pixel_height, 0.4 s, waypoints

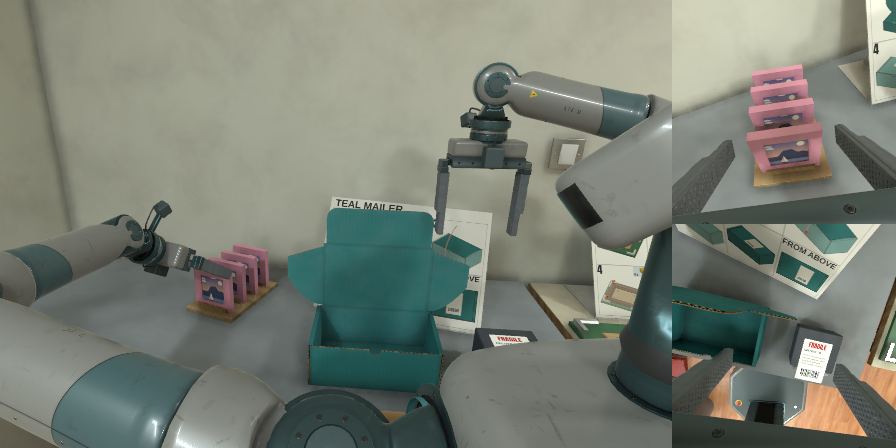R 274 253 750, 0 100 0, 100 0 0, 128. L -308 424 907, 33 57 75, 92 0 -40, 128. Base. Camera 561, 1 32 95, 100 -3 0

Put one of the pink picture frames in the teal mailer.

R475226309 L210288071500499500500
